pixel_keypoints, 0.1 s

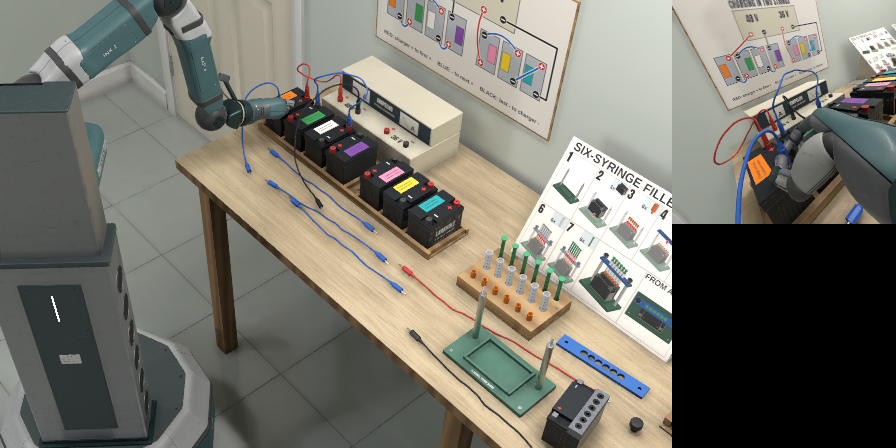R -141 -313 2283, 22 -25 94, 98 10 -20, 0, tips 19 36 105, 18 57 108, 7 45 63. Base. Camera 2226, 2 -73 -68

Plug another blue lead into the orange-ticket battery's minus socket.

R430330502439321503449322502t502516491i504484489m500500499 B500500500
